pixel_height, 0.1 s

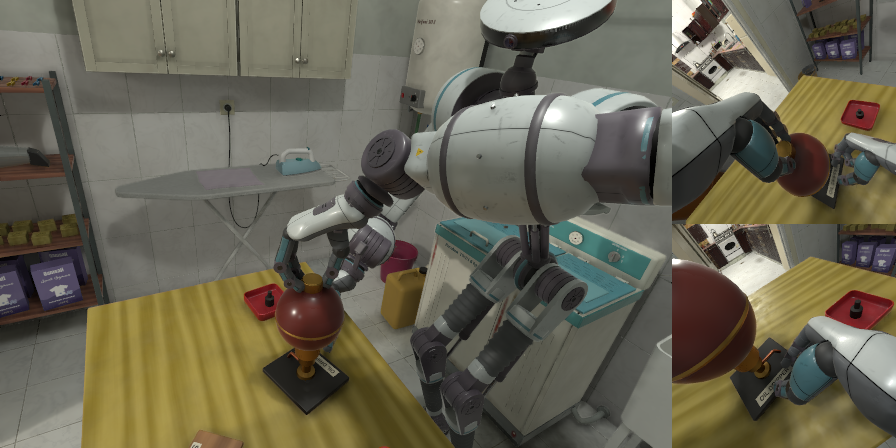R 11 605 610, 5 65 -76, -95 26 16, 12, tips 21 35 153, 23 81 154, 9 54 93. L -9 391 552, 1 100 -1, 100 -1 2, 26, tips 22 -32 153, 31 -79 154, 5 -79 154. Camera 639, 4 45 89, 100 -9 0

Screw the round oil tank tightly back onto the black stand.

R316350012503500495515t500499500i490528501m500500500 L310279243502534500485t504462486i498525490m501514494
